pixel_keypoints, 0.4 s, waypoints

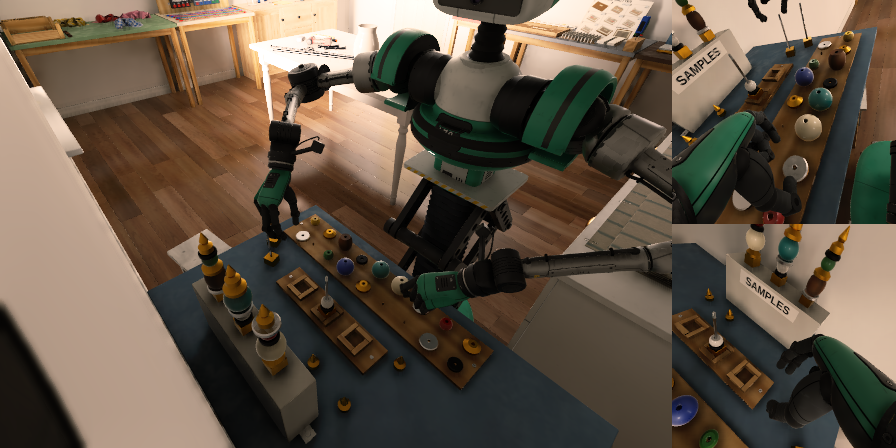R -116 8 823, 23 82 53, -52 56 -65, 44, tips 15 17 124, 24 76 126, 6 76 125, -10 40 66, -22 39 59. L 205 171 796, -2 55 84, 100 7 -2, 31, tips 15 -15 108, 16 -79 109, 6 -43 74, -10 -40 66, -21 -39 59. Base. Camera 702, 1 -76 -66

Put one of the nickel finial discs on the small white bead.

R412401584436454579425472584t501500500r500500500l500500500 L601576500596610500577608500t500500500i500500500m500500499r500500500l500500500 B500500500
